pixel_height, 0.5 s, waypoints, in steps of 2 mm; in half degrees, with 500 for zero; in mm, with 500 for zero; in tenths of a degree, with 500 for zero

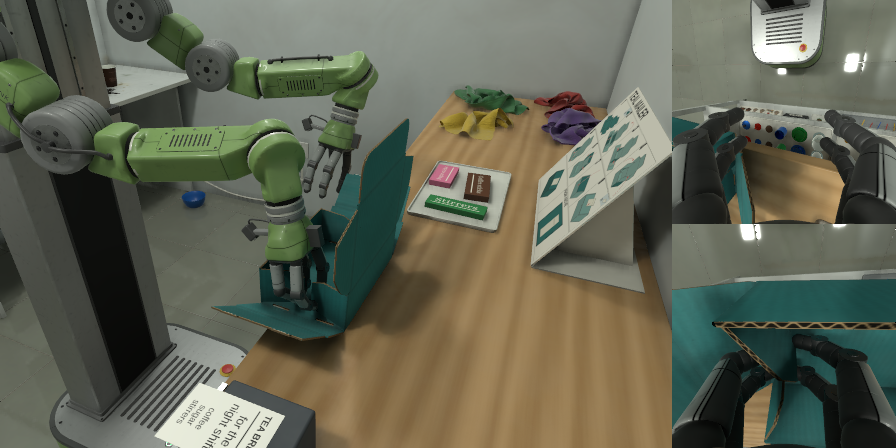R -40 498 592, 18 97 -15, 42 6 91, 0, tips 18 1 142, 18 16 142, -18 6 140, -18 -10 141. L -17 461 941, -25 93 -25, 35 33 88, 90, tips 19 53 146, 18 -53 147, -18 -53 147, -18 53 147. Base. Camera 1317, 1 51 86, 100 -2 0

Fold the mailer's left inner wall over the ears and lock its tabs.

R305303405500501500500t501510496i500495501m500494497r500507496 L349182432477498507499t500501500i500500501m500500499r500499500 B500500500
